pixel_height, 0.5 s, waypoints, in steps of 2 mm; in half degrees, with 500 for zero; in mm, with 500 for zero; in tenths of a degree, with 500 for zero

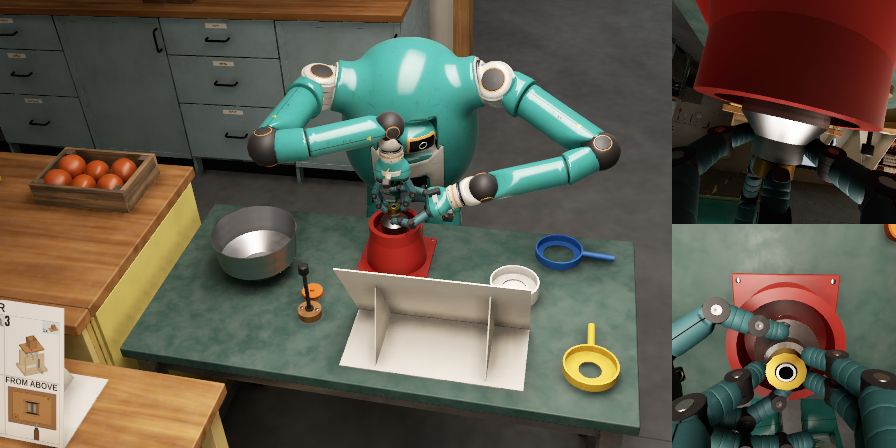R 40 1183 1619, 0 100 0, -98 0 20, 29, tips 0 -23 146, 12 22 147, -12 23 147. L 43 1207 1615, -94 34 11, -5 17 -98, 62, tips 0 24 145, 12 -30 147, -12 -79 144. Base. Camera 2101, -6 60 80, 100 9 0

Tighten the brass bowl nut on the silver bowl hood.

R393205459500599500481t500513495i500491497m500489496 L396215444500500499485t500495499i500511498m500500500 B500500500
